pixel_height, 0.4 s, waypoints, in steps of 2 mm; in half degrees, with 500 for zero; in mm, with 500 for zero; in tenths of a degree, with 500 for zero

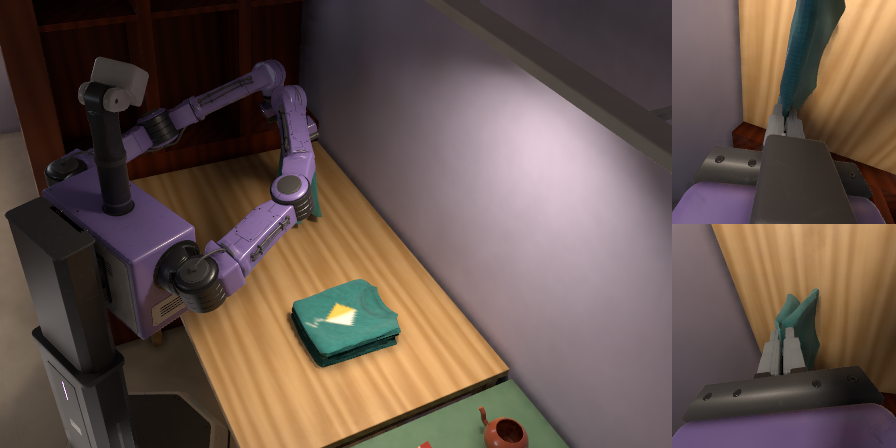R 4 1088 1577, 27 95 13, -86 30 -42, 8. L -59 1088 1710, 27 95 13, -86 30 -41, 7. Base. Camera 2119, 5 64 77, 100 -8 0

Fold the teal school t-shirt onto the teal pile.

R307147533502500497498 L288121533501500497498 B500500500
